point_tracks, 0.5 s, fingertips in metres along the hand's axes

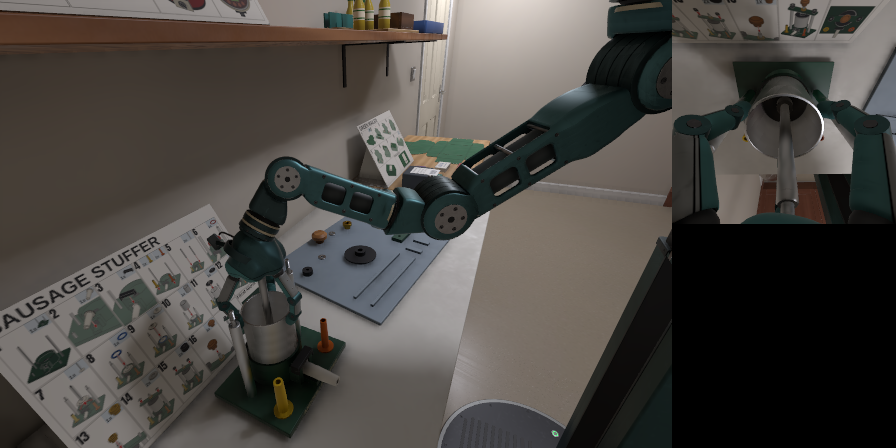R -124 152 584, 5 88 48, 84 -30 45, 84, tips 0 -51 152, 44 25 152, -43 25 152. Base. Camera 1414, -5 -88 -47
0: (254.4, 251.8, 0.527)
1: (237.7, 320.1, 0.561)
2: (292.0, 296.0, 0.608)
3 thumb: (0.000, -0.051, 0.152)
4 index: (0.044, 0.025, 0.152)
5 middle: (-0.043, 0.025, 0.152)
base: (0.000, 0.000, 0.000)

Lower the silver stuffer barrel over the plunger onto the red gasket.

0: (254.9, 251.9, 0.527)
1: (232.7, 322.5, 0.556)
2: (296.9, 294.1, 0.612)
3 thumb: (0.000, -0.061, 0.152)
4 index: (0.053, 0.030, 0.152)
5 middle: (-0.052, 0.030, 0.153)
